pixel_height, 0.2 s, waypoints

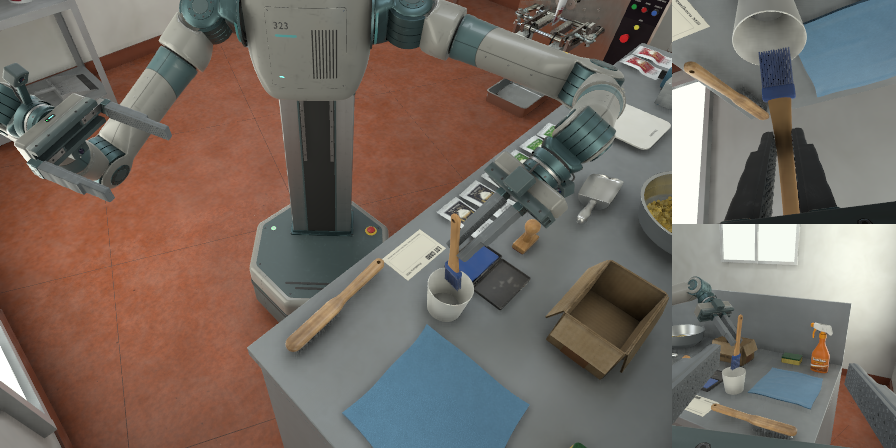R -309 469 544, 91 7 -41, -42 9 -90, 128. L 207 618 489, -69 62 -38, 49 1 -87, 17. Camera 815, 0 75 66, 100 0 0

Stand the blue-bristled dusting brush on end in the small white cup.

R134159346500500500500 L450265155501500500483
